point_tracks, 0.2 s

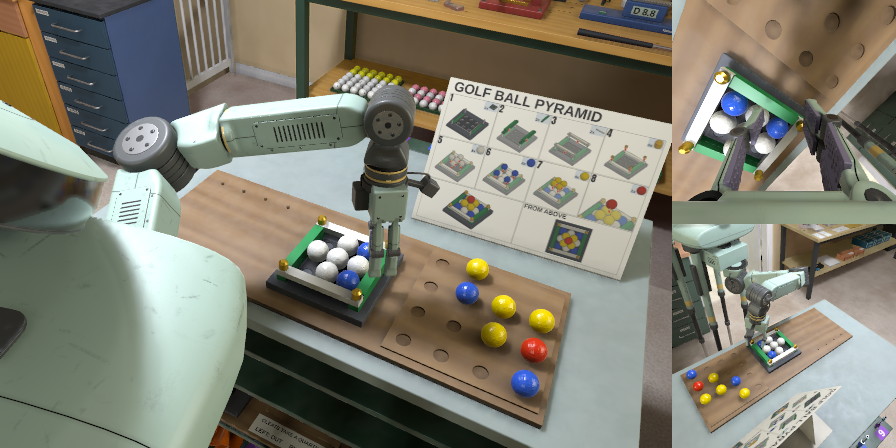R 70 51 866, -2 83 56, 16 56 -81, 51. Base. Camera 703, 4 -77 -64
0: (382.8, 191.8, 0.798)
1: (372.8, 241.4, 0.895)
2: (382.3, 267.4, 0.837)
base: (0.000, 0.000, 0.000)

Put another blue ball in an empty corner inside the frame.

0: (410.3, 193.9, 0.795)
1: (399.6, 241.6, 0.894)
2: (403.6, 268.8, 0.837)
